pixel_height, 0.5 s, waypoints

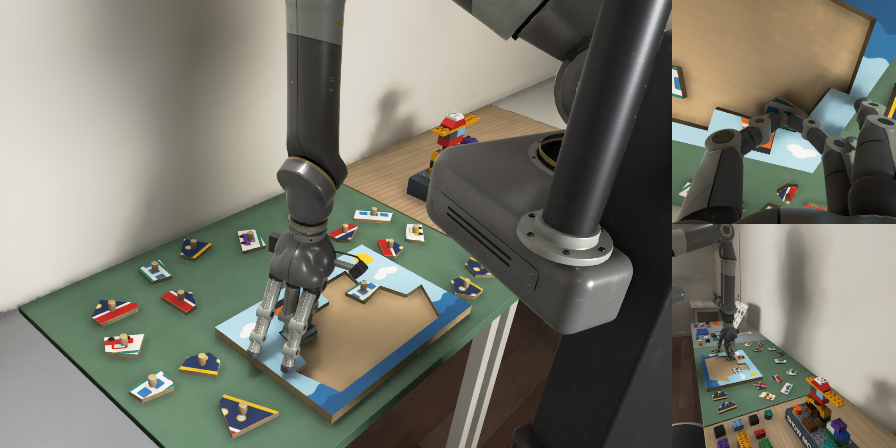R 3 736 888, 0 100 0, -43 0 -90, 7, tips 0 -17 175, 30 100 175, 0 14 178, -30 103 173. Base. Camera 782, 4 52 85, 100 -9 0

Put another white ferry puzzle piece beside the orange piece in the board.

R298319046499500500493t500508497i500500500m500487495r500505496 B500500500
